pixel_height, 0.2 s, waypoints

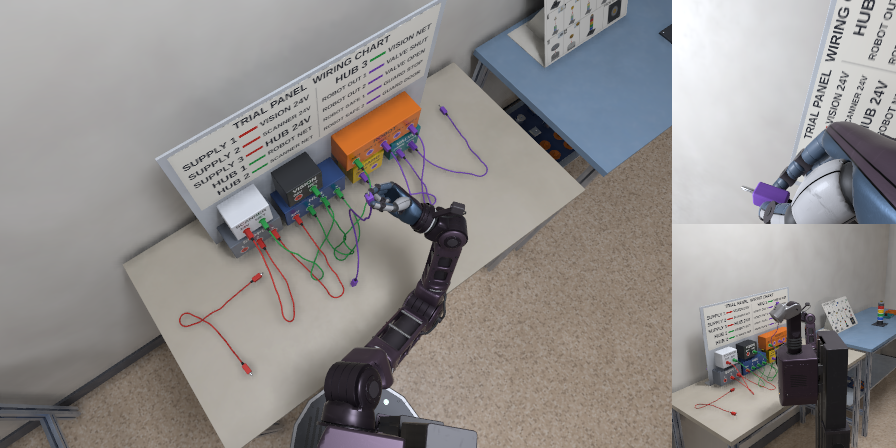R 62 831 397, -79 -52 -34, -44 8 90, 3, tips 14 28 104, 13 49 105, 5 38 53, -9 36 47, -19 35 43. Base. Camera 1322, -1 92 38, 100 1 0

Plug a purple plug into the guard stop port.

R383194456498512492497t501514495i502486495m500500501r500499501l500500500 B500500500
